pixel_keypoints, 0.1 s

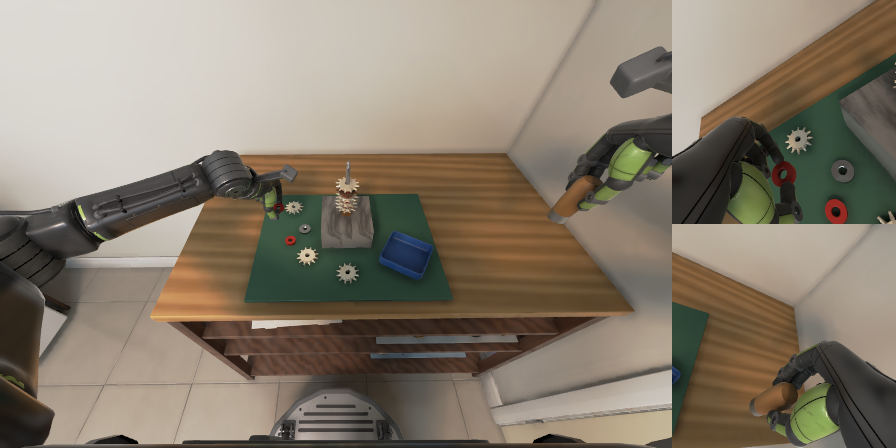R 358 -44 359, -1 66 75, 40 -69 60, 19, tips 15 28 124, 24 65 126, 6 60 124, -10 43 56, -22 42 51. L -147 -37 642, 14 66 74, 0 75 -66, 12, tips 18 -27 106, 17 -66 108, 6 -44 67, -10 -41 59, -21 -40 53. Base. Head 0 49. Camera 1351, 0 -66 -75

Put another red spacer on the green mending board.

R830329500747461513744445488t503522493i498483494m500494497r500500500l500500500 L427445561442500558444490548t499498500i500503499m500500500r499499500l500500500 B500500500 E500500
